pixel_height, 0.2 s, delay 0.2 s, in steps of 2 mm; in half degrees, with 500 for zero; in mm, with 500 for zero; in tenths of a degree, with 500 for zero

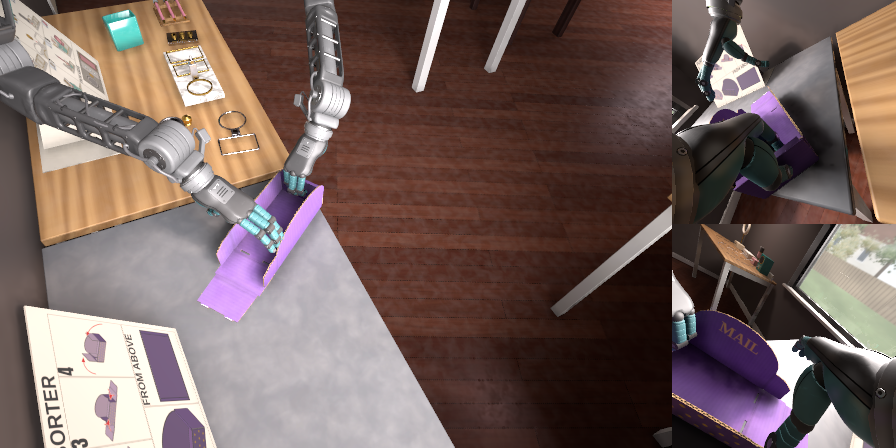R -132 727 493, 12 99 -5, 88 -13 -45, 96, tips 15 -36 106, 22 129 107, 4 130 108, -13 131 105. L -35 805 686, 0 100 0, 51 0 86, 4, tips 16 -41 122, 20 -59 125, 4 -59 123, -12 -59 120. Base. Camera 1607, 6 81 58, 100 -7 0

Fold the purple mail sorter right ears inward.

R236240432504498509500t500500500i500499501m500500500r500500500 L299183399500504500497t504474487i500517493m500506497r500500500
